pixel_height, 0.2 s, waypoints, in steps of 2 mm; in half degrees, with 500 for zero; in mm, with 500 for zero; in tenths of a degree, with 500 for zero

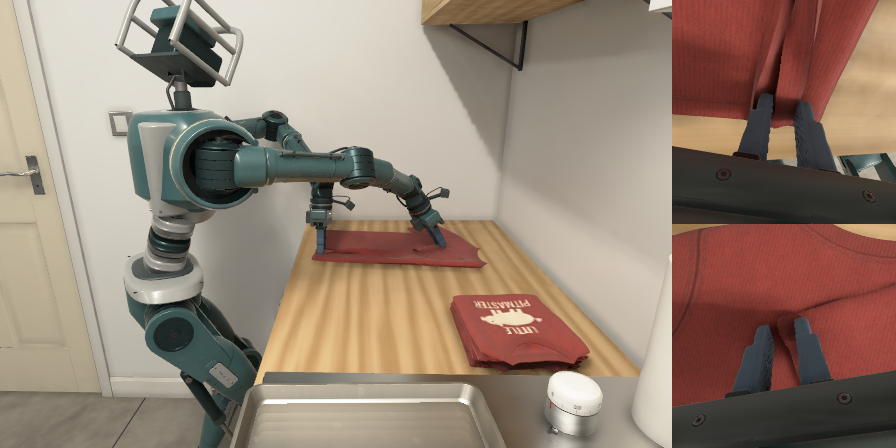R 313 474 1236, 51 85 11, 31 -6 -95, 20. L -51 477 1194, -3 98 -20, -13 -20 -97, 20. Base. Camera 1329, 0 32 95, 100 1 0

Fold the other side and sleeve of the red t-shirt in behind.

R439238432 L320246430 B500500500
